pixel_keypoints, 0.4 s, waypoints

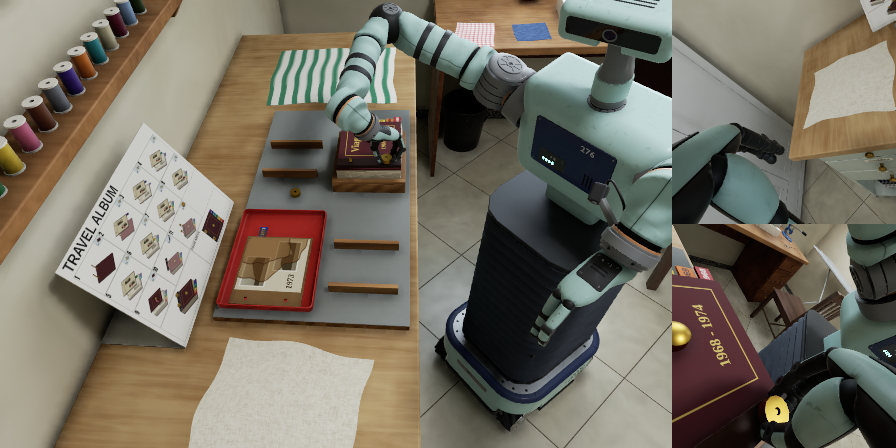R 124 -163 1179, 7 66 75, 96 -25 13, 18, tips 11 24 104, 21 55 105, 4 54 104. L 308 123 650, 8 66 75, 82 -47 32, 81, tips 13 10 103, 18 -89 104, 3 -90 105. Base. Camera 1798, -8 -66 -75

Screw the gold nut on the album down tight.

R550339501546396507554401495t504523491i498488496m500492496 L752555501749605501699664501 B500500500
